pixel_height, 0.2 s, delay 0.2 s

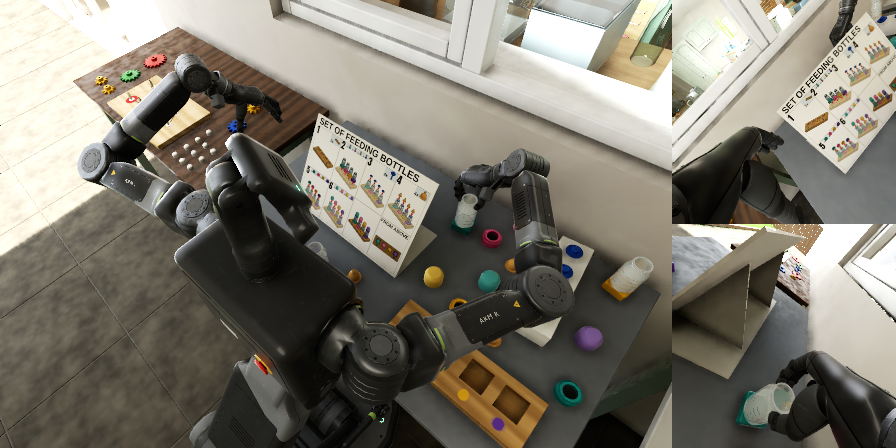R 281 854 672, 0 100 -1, -61 0 79, 34, tips 15 19 124, 24 68 126, 6 69 125, -10 40 65, -22 39 59. L -279 681 841, 1 100 0, -88 0 -47, 96, tips 15 12 123, 21 -106 124, 4 -106 125, -13 -107 122, -28 -104 102. Base. Camera 974, -8 81 58, 100 10 0

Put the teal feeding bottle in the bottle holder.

R469197132500499500484t502522495i499489497m499491497r500500496l501500496 L258125293 B500500500
